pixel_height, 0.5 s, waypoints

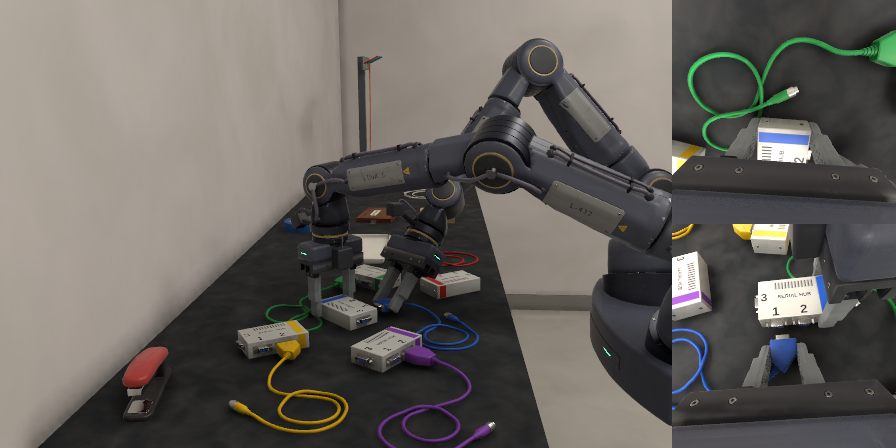R 79 406 1141, -52 77 -38, -59 0 81, 32. L -19 409 1144, 0 100 0, 81 0 59, 59. Camera 426, -1 22 98, 100 3 0

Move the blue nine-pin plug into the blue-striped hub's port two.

R373298020500500500491 L332304016500500500490
